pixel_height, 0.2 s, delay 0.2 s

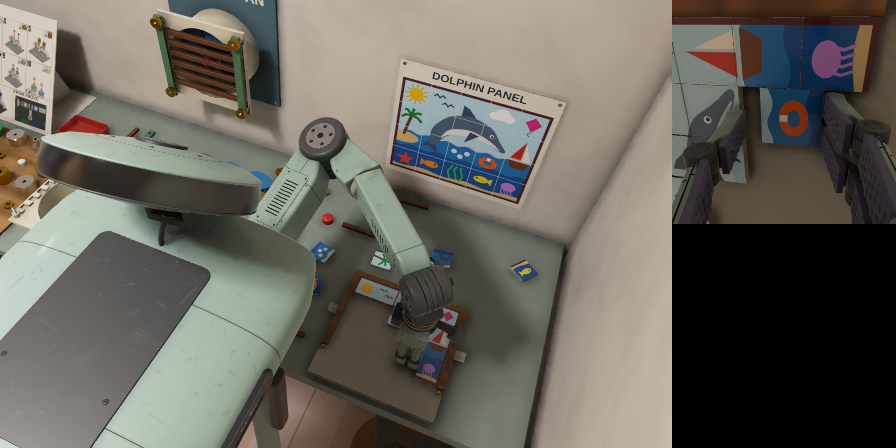R 192 1000 551, 7 99 15, -38 16 -91, 54. Base. Camera 1040, 3 76 65, 100 -4 0

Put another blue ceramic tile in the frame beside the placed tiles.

R414337040501500500500
